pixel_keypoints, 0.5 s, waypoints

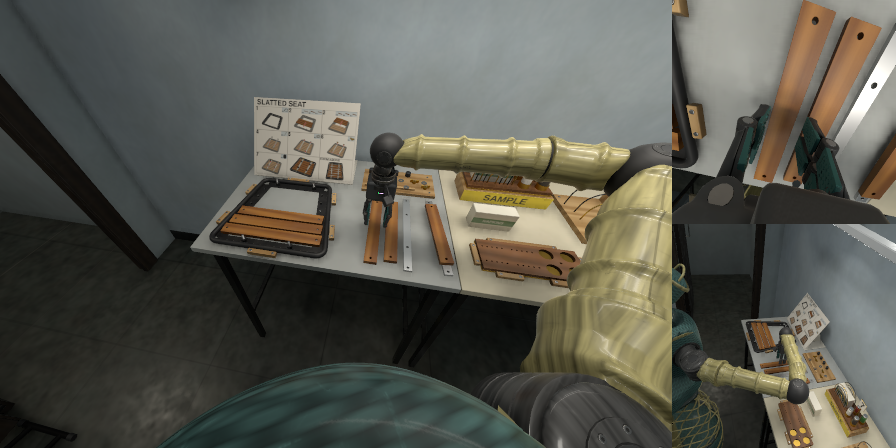R 129 -22 781, 0 71 71, 98 14 -13, 46. Base. Head -18 45. Camera 593, 0 -71 -71

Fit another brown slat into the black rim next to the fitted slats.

R542458537527498533548502533 B500500500 E501500
